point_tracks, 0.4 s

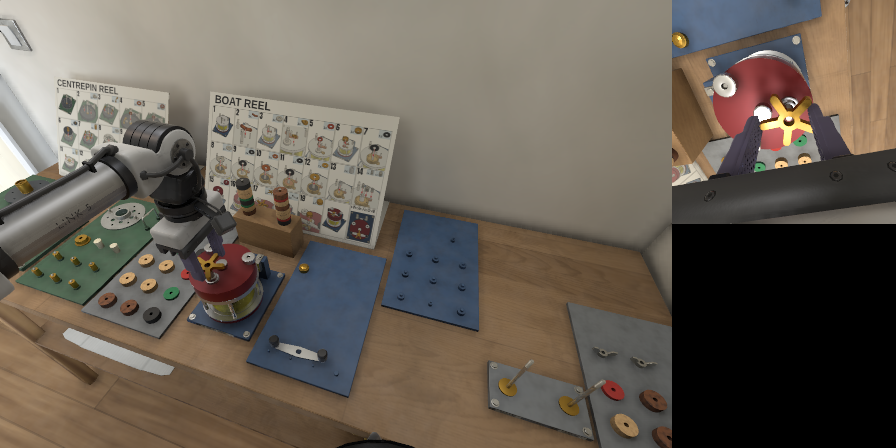R -225 66 567, 1 73 68, -32 65 -69, 49. Base. Head 18 43. Camera 603, 0 -73 -68
0: (185.7, 208.8, 0.485)
1: (218.6, 247.0, 0.591)
2: (195.5, 275.4, 0.543)
base: (0.000, 0.000, 0.000)
head: (0.315, 0.749)

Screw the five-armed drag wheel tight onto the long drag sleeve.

0: (188.7, 215.8, 0.495)
1: (214.4, 259.9, 0.587)
2: (204.9, 271.7, 0.567)
head: (0.313, 0.750)
